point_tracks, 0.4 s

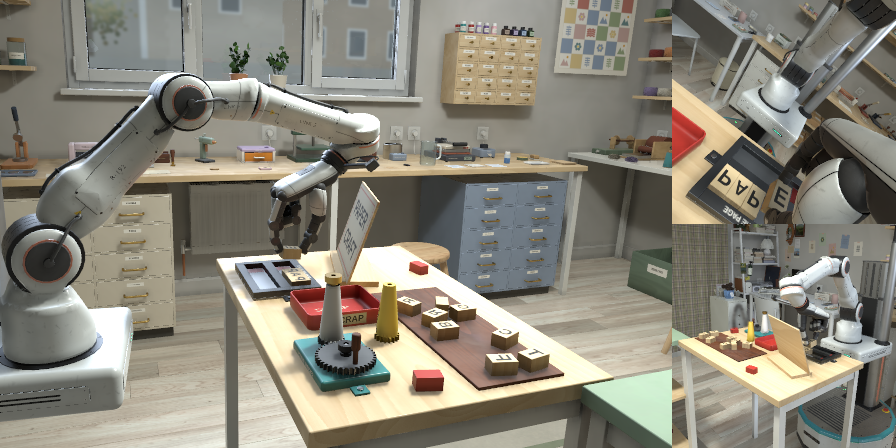R -97 46 1279, -14 97 19, -91 -5 -41, 20, tips 21 39 176, 22 96 177, 9 64 89, -14 61 79, -31 59 73. Camera 435, 3 -97 -24
0: (298.2, 190.5, 1.256)
1: (299.5, 244.4, 1.287)
2: (282.5, 243.7, 1.271)
3: (0.021, 0.039, 0.176)
4: (0.022, 0.096, 0.177)
5: (0.009, 0.064, 0.089)
6: (-0.014, 0.061, 0.079)
7: (-0.031, 0.059, 0.073)

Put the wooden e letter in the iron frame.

0: (297.6, 197.0, 1.268)
1: (294.3, 250.0, 1.297)
2: (283.7, 249.2, 1.288)
3: (0.023, 0.064, 0.169)
4: (0.025, 0.071, 0.170)
6: (-0.014, 0.062, 0.079)
7: (-0.030, 0.059, 0.073)
